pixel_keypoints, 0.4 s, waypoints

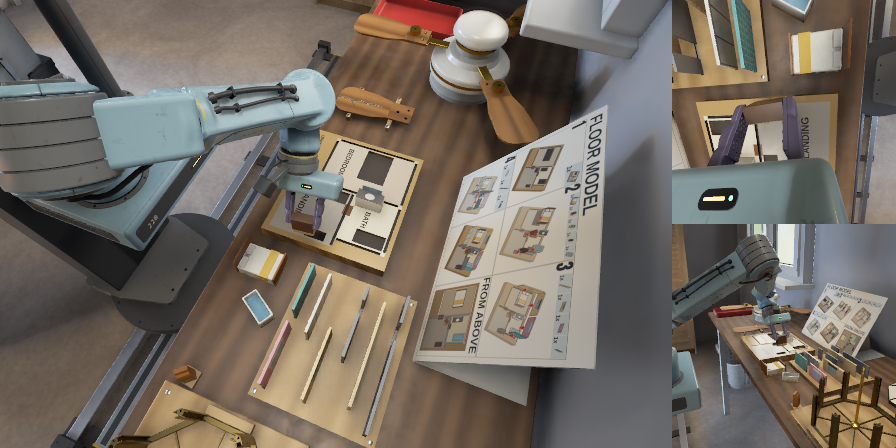R -76 -15 670, -13 87 47, -97 -22 14, 39. Base. Camera 688, 0 -50 -87

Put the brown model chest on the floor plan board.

R479395555481494550454480552 B500500500
